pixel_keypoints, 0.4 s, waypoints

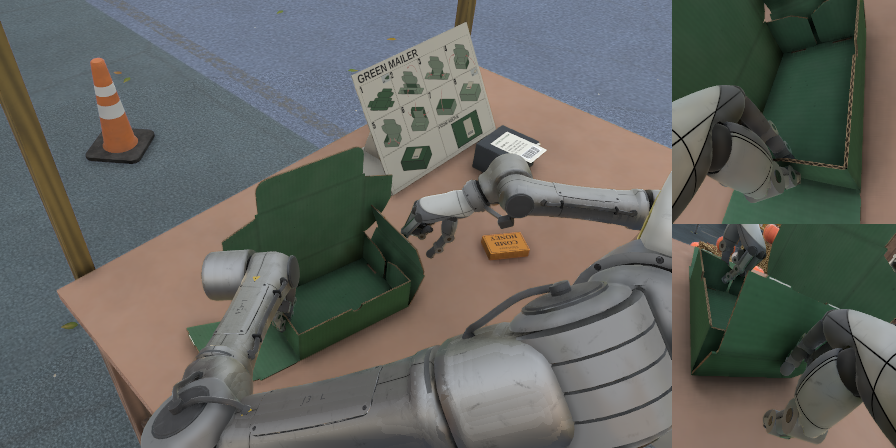R 168 52 1237, -28 76 58, -96 -24 -14, 26, tips 14 23 134, 17 83 136, 7 47 80, -11 43 71. L -98 181 1130, 4 79 61, -37 58 -73, 0, tips 17 -41 134, 20 -54 134, 7 -48 68, -11 -46 57. Base. Camera 938, 0 -74 -67

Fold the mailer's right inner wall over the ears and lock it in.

R603474496580538500564534491t501500500i500499500m500500499r500500500 L440580509446658505450647505t502482493i501512494m500500500r500499503 B500500500
